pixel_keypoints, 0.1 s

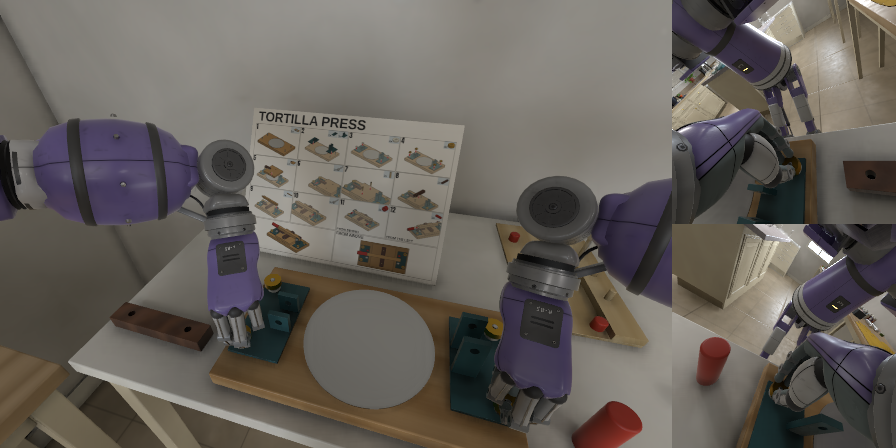R 211 206 360, 0 81 59, -39 54 -74, 11, tips 15 33 124, 23 58 125, 6 61 124, -10 40 66. L -138 149 436, 0 80 59, -25 -57 78, 10, tips 15 -34 124, 24 -60 125, 7 -60 125, -10 -40 66. Base. Camera 446, 0 -81 -59

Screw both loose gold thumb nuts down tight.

R716672518680743509667774520t500500500i500501500m500500501r500500500 L385564508403639510403670502t500500500i500500500m500495502r500500500 B500500500
